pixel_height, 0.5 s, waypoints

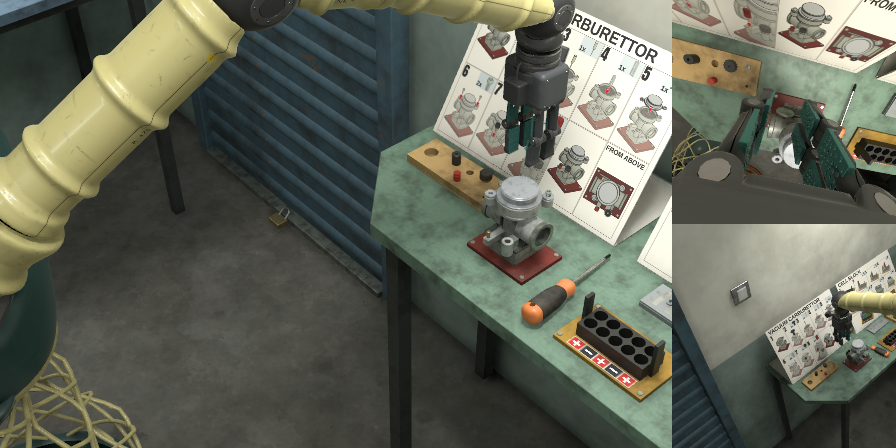R 250 893 1208, 0 100 -1, 58 -1 -82, 33. Camera 1051, -3 65 76, 100 5 0

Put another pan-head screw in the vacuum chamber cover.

R505167076501399501500
